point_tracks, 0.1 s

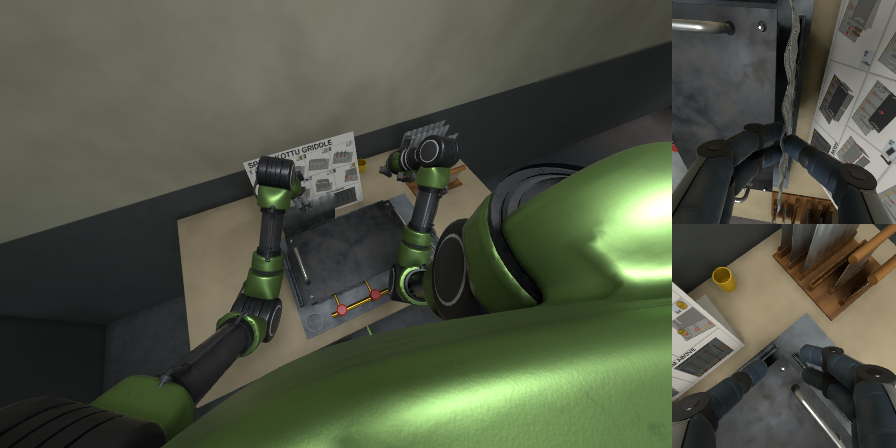R 207 -165 760, 15 6 99, 98 15 -16, 30, tips 0 -24 146, 12 23 146, -12 23 146. L -103 -69 747, 27 46 85, -37 -77 53, 0, tips 0 7 144, 12 -7 146, -12 -7 146. Base. Camera 845, 0 -48 -88
0: (401.0, 162.8, 0.641)
1: (388.6, 173.6, 0.764)
2: (403.6, 175.3, 0.756)
3: (0.000, -0.024, 0.146)
4: (0.012, 0.023, 0.146)
5: (-0.012, 0.023, 0.146)
10: (288.0, 179.9, 0.645)
11: (303.2, 200.0, 0.753)
12: (305.0, 204.3, 0.742)
13: (0.000, 0.007, 0.144)
14: (0.012, -0.007, 0.146)
15: (-0.012, -0.007, 0.146)
base: (0.000, 0.000, 0.000)

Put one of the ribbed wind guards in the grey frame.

0: (401.0, 162.8, 0.641)
1: (388.6, 173.6, 0.763)
2: (403.6, 175.3, 0.756)
3: (0.000, -0.024, 0.145)
10: (288.5, 181.5, 0.651)
11: (303.6, 201.3, 0.758)
12: (305.4, 205.7, 0.747)
13: (0.000, -0.017, 0.130)
14: (0.012, 0.015, 0.134)
15: (-0.012, 0.015, 0.133)
